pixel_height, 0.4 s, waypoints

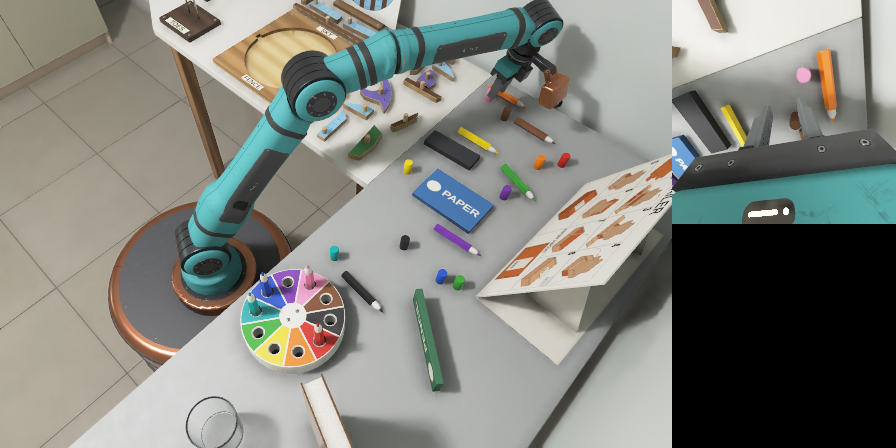R 427 950 1040, -16 98 8, 74 7 67, 34. Base. Camera 1027, -1 84 54, 100 1 0

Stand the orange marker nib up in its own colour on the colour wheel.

R512086056518494506500 B500500500
